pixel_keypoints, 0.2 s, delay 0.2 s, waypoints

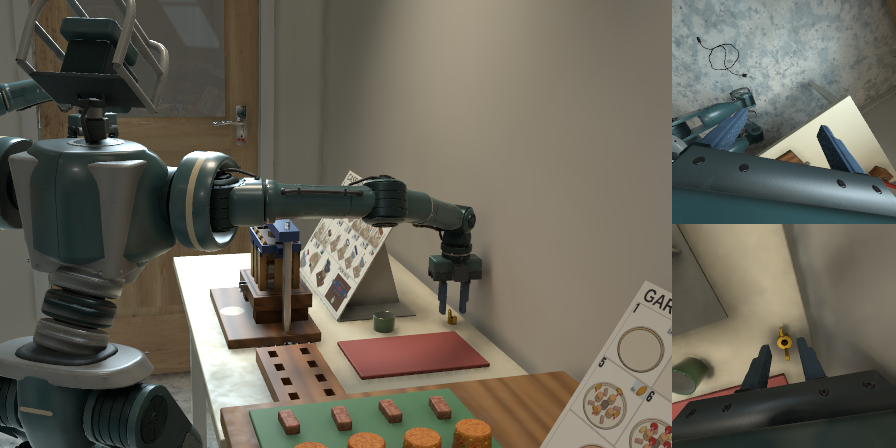R 265 190 1737, -2 97 25, 98 -3 18, 36. L -591 -150 1878, -3 97 25, 60 -19 78, 98. Base. Camera 658, 3 -97 -26

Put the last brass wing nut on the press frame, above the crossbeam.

R617563503608638505620638502 L256335499280403500239412500 B500500500
